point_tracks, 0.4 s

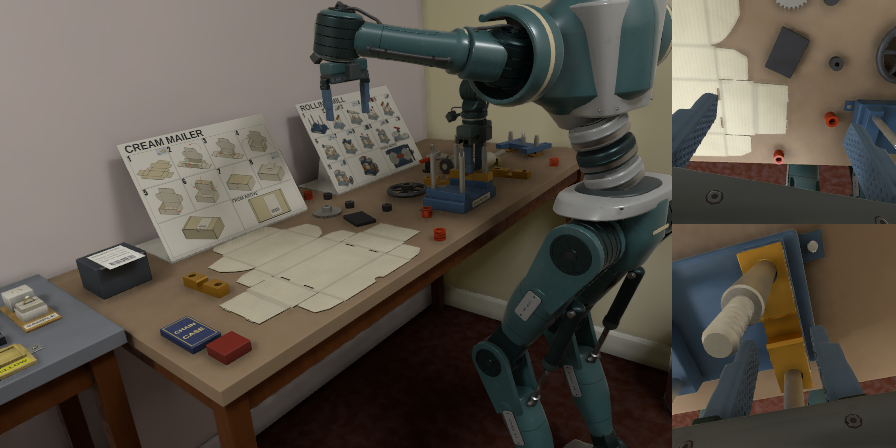R 381 -158 1449, 9 94 34, 68 -30 66, 41. L 30 -274 1285, 10 93 34, 80 -28 53, 99. Base. Camera 471, -10 -93 -34
0: (473.2, 122.0, 1.408)
1: (467.5, 168.2, 1.428)
2: (478.8, 163.1, 1.469)
10: (342.3, 59.8, 1.244)
11: (365.8, 106.8, 1.317)
12: (327.3, 115.0, 1.254)
base: (0.000, 0.000, 0.000)

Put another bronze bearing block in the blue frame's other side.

0: (479.1, 94.8, 1.403)
1: (473.3, 141.6, 1.423)
2: (484.4, 137.2, 1.464)
10: (365.1, 71.5, 1.303)
11: (377.4, 117.6, 1.365)
12: (360.3, 122.4, 1.322)
